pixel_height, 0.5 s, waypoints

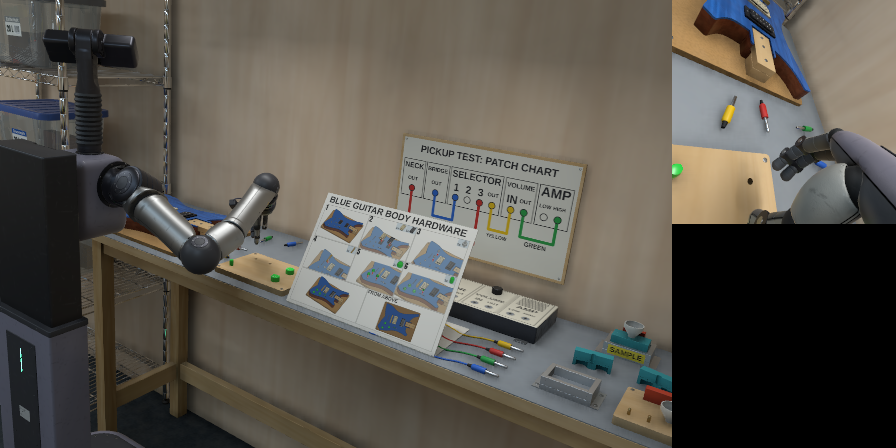R -182 560 1702, -1 100 2, -17 -2 99, 38, tips 13 14 104, 20 64 105, 6 64 105, -8 33 55. Base. Camera 655, 2 28 96, 100 -8 0

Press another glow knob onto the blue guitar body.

R288251080498510499499t500500500i501500500m500500500r500500499 B500500500
